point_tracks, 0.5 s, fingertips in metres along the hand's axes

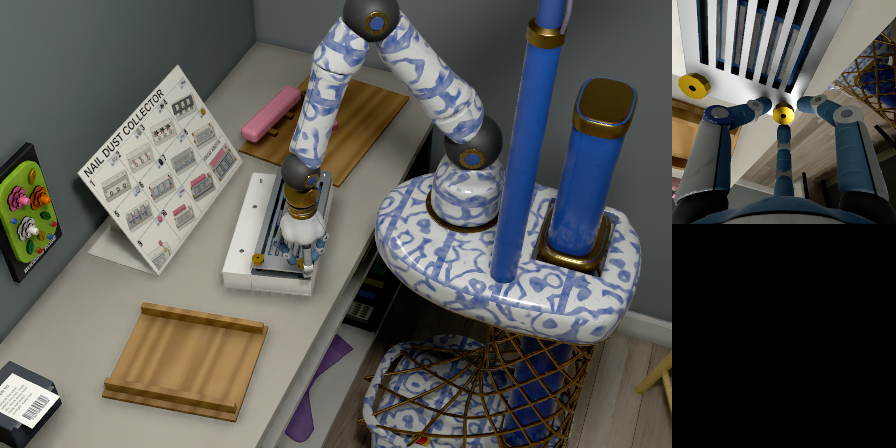R -66 78 1854, 0 71 71, 95 22 -22, 34, tips 0 -25 147, 22 13 146, -22 13 147. Base. Camera 1462, -1 -71 -71
0: (301.6, 219.6, 1.769)
1: (290.7, 257.8, 1.860)
2: (315.4, 263.8, 1.848)
3 thumb: (0.000, -0.025, 0.147)
4 index: (0.022, 0.013, 0.146)
5 middle: (-0.022, 0.013, 0.147)
base: (0.000, 0.000, 0.000)

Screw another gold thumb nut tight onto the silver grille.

0: (301.1, 219.2, 1.768)
1: (296.1, 260.4, 1.853)
2: (309.1, 260.3, 1.853)
3 thumb: (0.000, -0.011, 0.145)
4 index: (0.011, 0.006, 0.144)
5 middle: (-0.009, 0.005, 0.144)
